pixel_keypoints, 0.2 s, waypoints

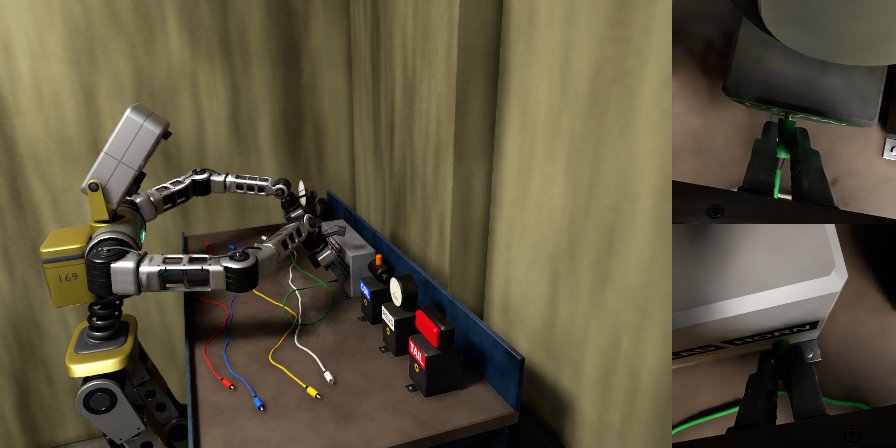R 14 161 1492, 52 75 42, 29 30 -91, 12. L -102 41 1850, 43 80 41, 29 30 -91, 12. Base. Camera 699, -4 -94 -33

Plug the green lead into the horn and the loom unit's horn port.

R488535501509575497511579504 L461476502478515505476512500 B501500500
